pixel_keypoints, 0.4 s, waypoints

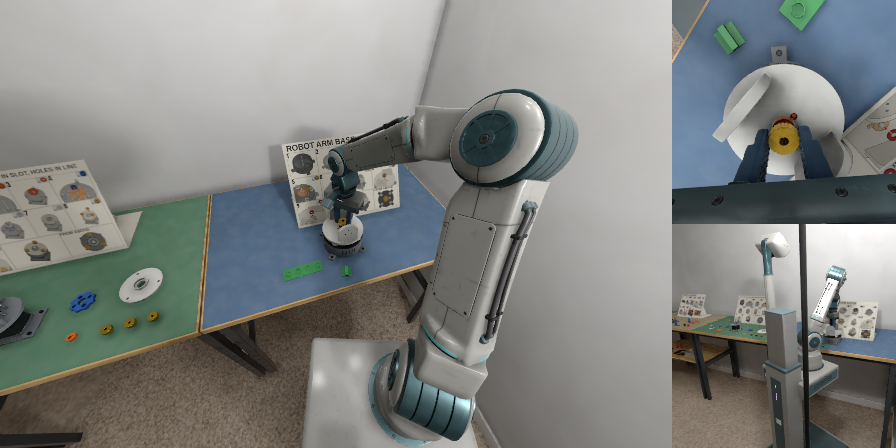R 23 -11 723, 0 67 75, -89 -34 30, 28. Base. Head 2 48. Camera 643, 0 -67 -74

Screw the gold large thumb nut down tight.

R507450500507500493505488507 B500500500 E500499
